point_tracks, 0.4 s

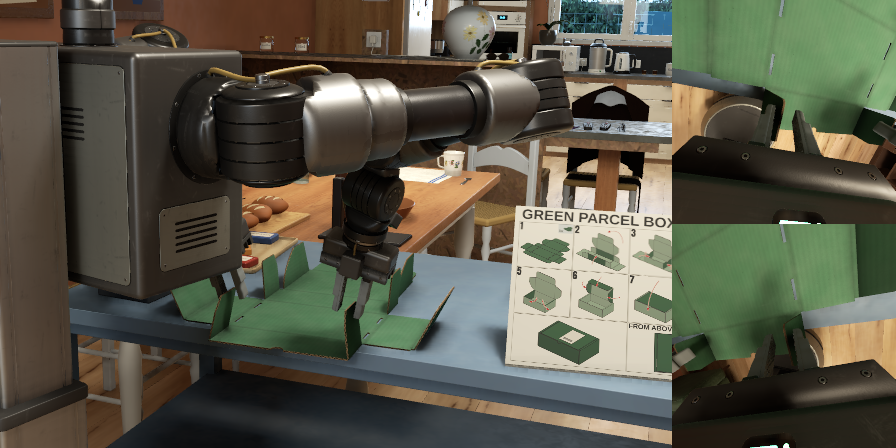R 20 132 1435, -17 87 47, 92 31 -25, 26. L -174 113 1495, 26 91 33, 93 -14 -35, 26. Base. Camera 1314, 2 -98 -22
0: (361.3, 240.9, 1.379)
1: (334.4, 300.2, 1.440)
2: (361.0, 309.9, 1.429)
10: (209.3, 225.6, 1.456)
11: (243.3, 289.1, 1.487)
12: (219.1, 292.2, 1.503)
base: (0.000, 0.000, 0.000)

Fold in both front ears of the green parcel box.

0: (351.6, 271.0, 1.394)
1: (310.7, 317.1, 1.461)
2: (334.0, 332.9, 1.453)
10: (217.9, 256.4, 1.463)
11: (266.1, 311.5, 1.483)
12: (243.9, 320.8, 1.500)
